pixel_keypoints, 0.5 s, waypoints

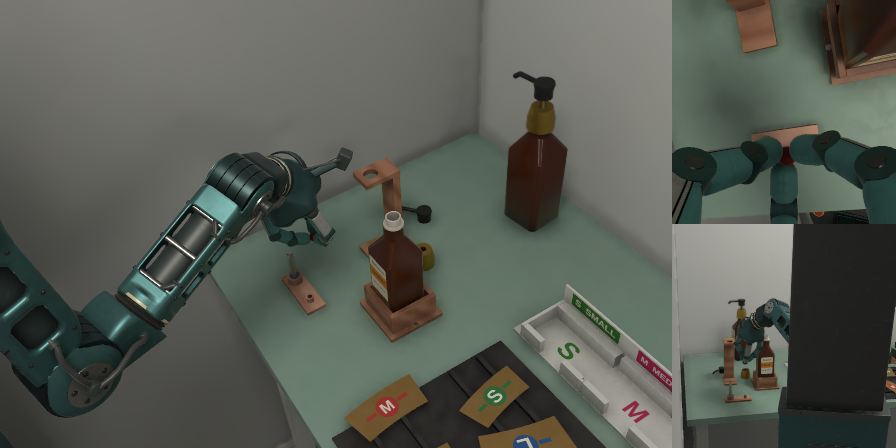R -36 13 1055, 28 50 82, -15 86 -48, 7, tips 0 -10 152, 12 7 151, -10 6 152. Base. Camera 872, -11 -72 -68

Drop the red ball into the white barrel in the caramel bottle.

R489372417520446419515464423t500506497i492495495m509495495 B500500500
